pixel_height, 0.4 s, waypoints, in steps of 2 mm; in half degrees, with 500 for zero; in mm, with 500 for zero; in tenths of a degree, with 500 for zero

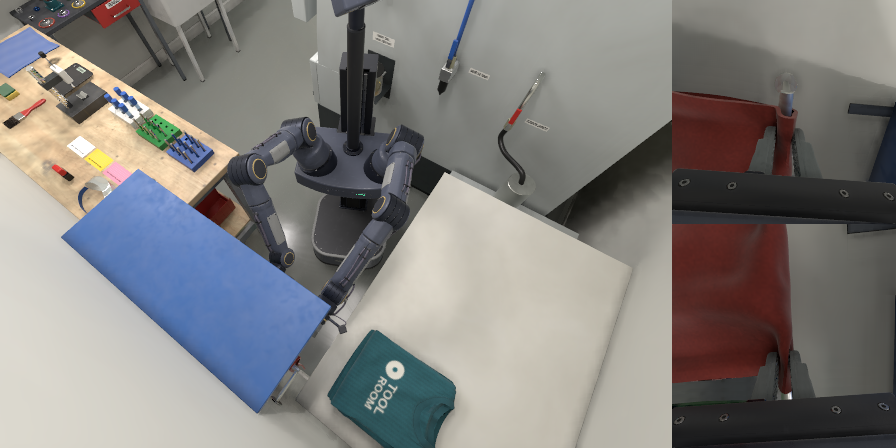R -310 994 136, -42 0 -91, 0 -100 0, 12. L -165 994 34, -57 0 -82, 0 -100 0, 18. Base. Camera 2055, -3 91 42, 100 3 0

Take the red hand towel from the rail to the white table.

R249315530500500500496 L293350531500500500493 B500500500
